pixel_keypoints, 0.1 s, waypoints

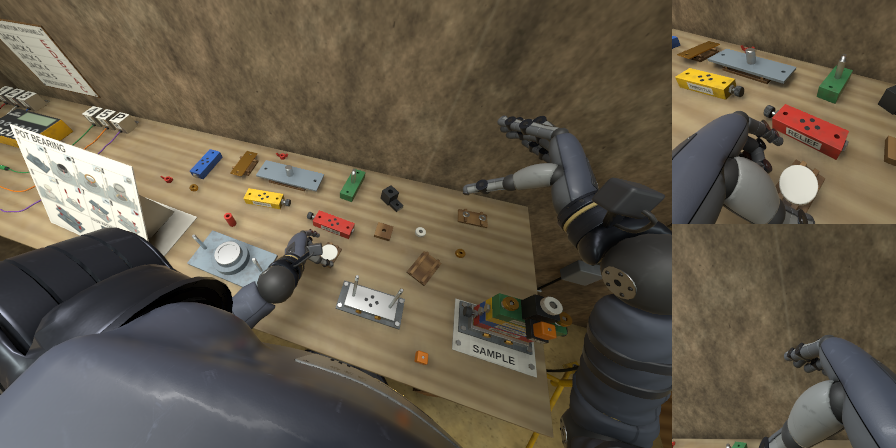R 235 -103 381, -53 -27 80, 50 -87 4, 96, tips 15 -12 123, 21 106 124, 4 106 125, -13 107 122, -28 104 102. L -38 69 693, 57 20 79, 41 77 -49, 57, tips 15 2 125, 15 -95 126, 6 -44 74, -10 -40 66, -21 -39 59. Base. Camera 678, 0 -54 -84

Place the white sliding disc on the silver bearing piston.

R759404500 L456527507491551509481521503t500497500i500503500m500500500r500500500l500500500
